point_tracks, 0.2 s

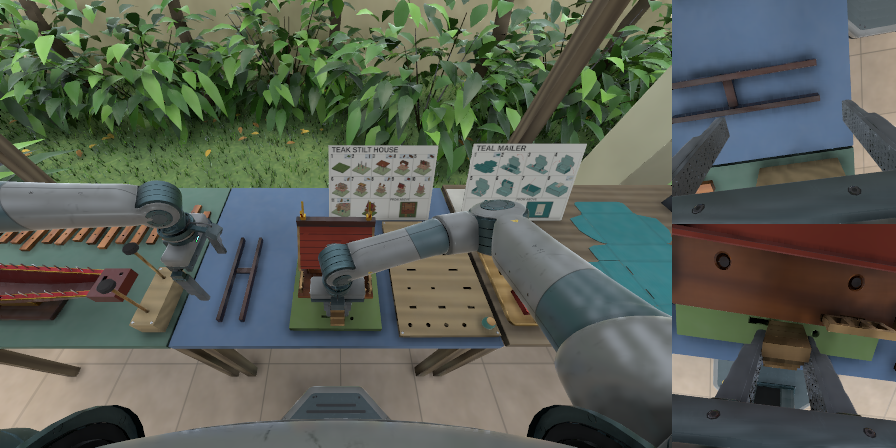R 4 251 705, 0 64 77, 100 0 0, 40. L -331 129 656, 0 64 77, -2 77 -64, 128. Base. Head 0 50. Camera 1549, 0 -64 -77
0: (336.5, 292.2, 0.613)
1: (326.1, 309.9, 0.705)
2: (346.8, 309.9, 0.705)
10: (191.9, 245.5, 0.564)
11: (202.0, 297.3, 0.609)
12: (220.6, 247.9, 0.704)
base: (0.000, 0.000, 0.000)
head: (0.000, 0.872)

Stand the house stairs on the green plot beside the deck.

0: (323.1, 292.3, 0.625)
1: (316.1, 309.3, 0.718)
2: (332.9, 309.5, 0.718)
10: (192.0, 245.5, 0.564)
11: (202.0, 297.4, 0.609)
12: (220.6, 247.9, 0.703)
